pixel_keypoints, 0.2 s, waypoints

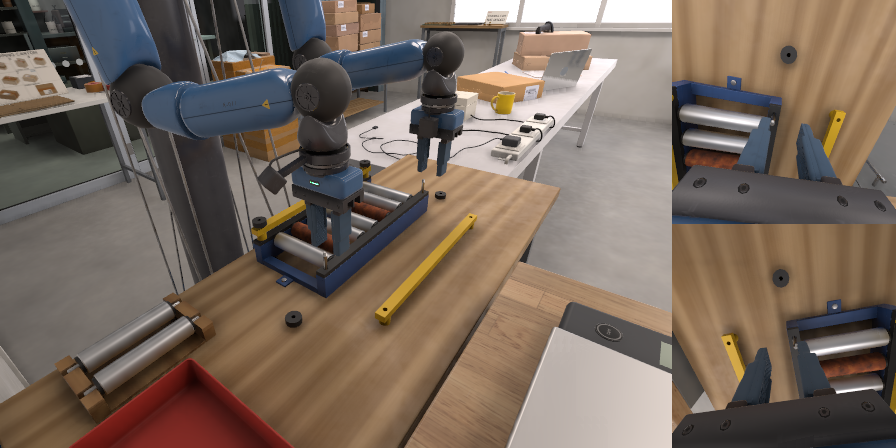R -9 26 575, 4 86 52, -78 -30 55, 34. L 207 -123 802, 4 86 52, 78 29 -55, 34. Base. Camera 435, -4 -85 -52

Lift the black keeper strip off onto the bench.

R483437539500547537475530535 L593347527599432526577424525 B500500500
